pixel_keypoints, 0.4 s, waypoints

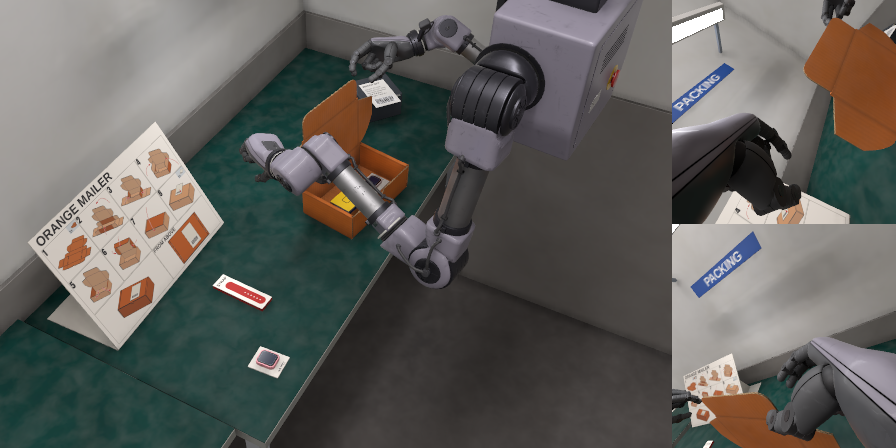R 67 -366 1852, -56 80 -20, -79 -46 41, 39, tips 15 20 124, 23 74 125, 5 74 125, -11 40 66, -27 38 60. L -173 -126 1677, -46 37 81, 19 93 -31, 21, tips 15 -21 124, 23 -70 125, 5 -43 74, -11 -40 65, -27 -37 59. Base. Camera 2112, 0 -70 -71

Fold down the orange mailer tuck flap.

R553219500537282499516266501t500500500i500500500m500500500r500501500l500500500 L452384493426418498431390498t500501500i500497500m500500500r500500501l500500501 B500500500
